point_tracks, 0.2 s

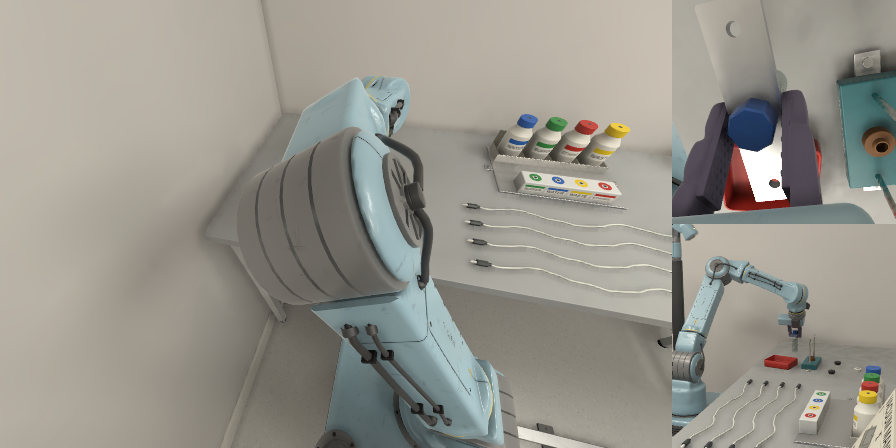R 3 -104 561, -38 50 78, 20 -78 60, 29. Camera 489, 0 -61 -79
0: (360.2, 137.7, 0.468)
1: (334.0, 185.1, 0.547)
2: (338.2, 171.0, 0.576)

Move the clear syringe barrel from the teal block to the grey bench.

0: (344.5, 145.2, 0.471)
1: (322.1, 186.9, 0.558)
2: (324.0, 181.0, 0.570)
